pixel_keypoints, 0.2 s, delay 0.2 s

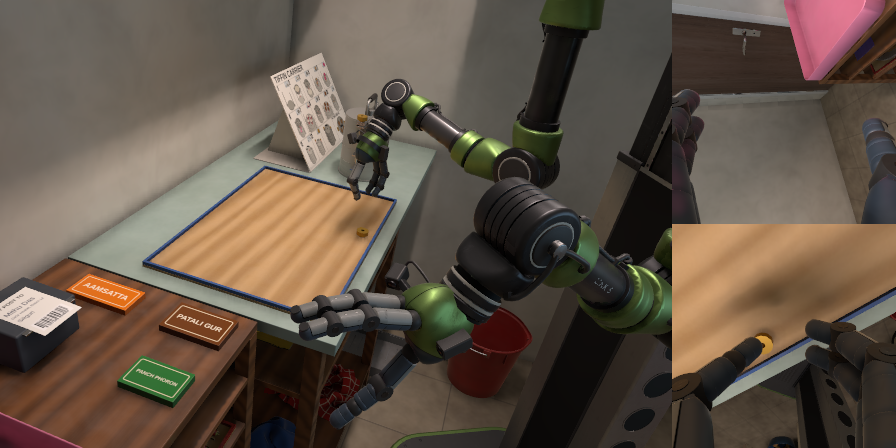R 72 -80 1300, -12 86 50, 72 -27 63, 35, tips 0 -27 145, 12 25 147, -12 25 146. L -7 141 503, -90 38 -20, 20 78 59, 126, tips 0 75 145, 12 -74 147, -12 -74 147. Base. Camera 663, 12 -86 -49

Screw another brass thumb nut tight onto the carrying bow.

R536411477522485472534472483t500500500i500500500m500500500 L600641500 B500500500
